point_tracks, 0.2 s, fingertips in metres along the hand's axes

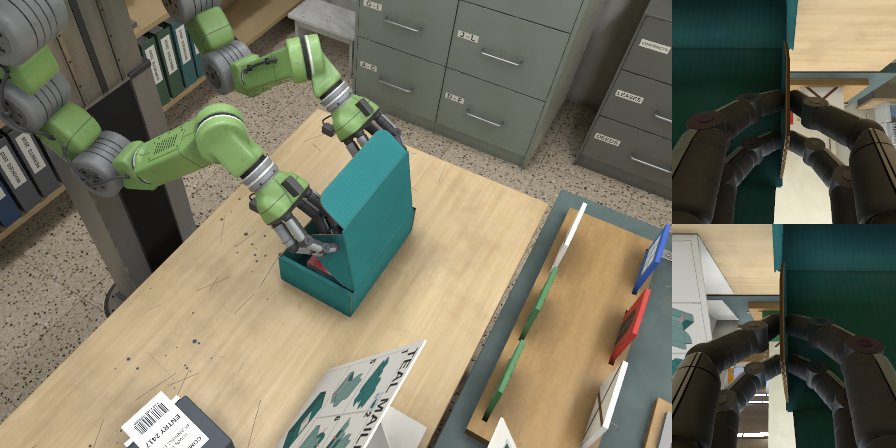R -14 36 951, 66 71 24, 50 -66 57, 0, tips 18 -6 146, 18 7 145, -18 8 146, -18 -6 146. L 107 -114 1077, 64 73 22, 55 -65 53, 0, tips 18 8 146, 18 -6 145, -18 -7 146, -18 6 146. Base. Camera 934, 1 -64 -77
0: (277.9, 193.1, 0.923)
1: (324.0, 248.5, 0.946)
2: (330.0, 240.4, 0.957)
3 thumb: (0.018, -0.006, 0.146)
4 index: (0.018, 0.007, 0.145)
5 middle: (-0.018, 0.008, 0.146)
6 ring: (-0.018, -0.006, 0.146)
10: (350.9, 114.4, 1.050)
11: (393.7, 160.1, 1.082)
12: (388.4, 166.3, 1.072)
13 thumb: (0.018, 0.008, 0.146)
14 index: (0.018, -0.006, 0.145)
15 middle: (-0.018, -0.007, 0.146)
16 ring: (-0.018, 0.006, 0.146)
base: (0.000, 0.000, 0.000)

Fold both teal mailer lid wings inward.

0: (275.7, 192.4, 0.952)
1: (320.9, 247.5, 0.960)
2: (328.0, 239.8, 0.970)
3 thumb: (0.019, 0.008, 0.139)
4 index: (0.018, -0.011, 0.135)
5 middle: (-0.018, -0.014, 0.134)
6 ring: (-0.018, 0.015, 0.134)
10: (338.9, 123.9, 1.065)
11: (387.1, 163.4, 1.091)
12: (383.0, 169.7, 1.079)
13 thumb: (0.018, -0.007, 0.138)
14 index: (0.018, 0.013, 0.135)
15 middle: (-0.018, 0.015, 0.134)
16 ring: (-0.018, -0.015, 0.134)
